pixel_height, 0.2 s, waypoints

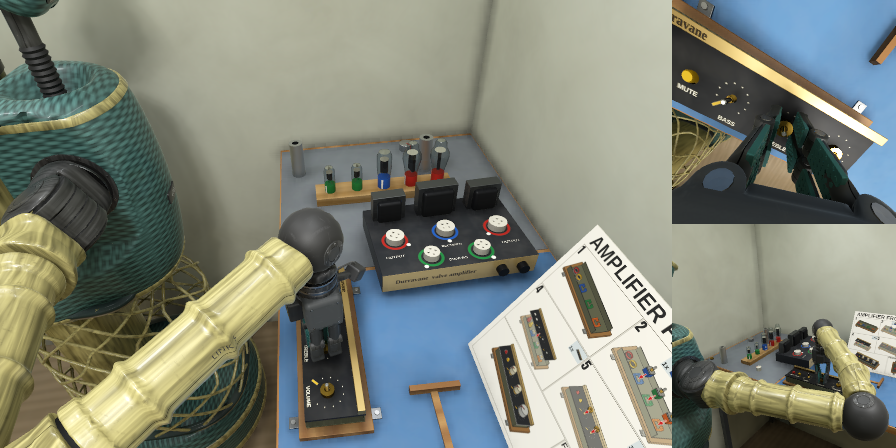R -54 618 428, 0 100 0, 32 0 -95, 18. Base. Camera 685, -3 64 76, 100 5 0

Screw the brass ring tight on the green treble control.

R322341066500519500482 B500500500
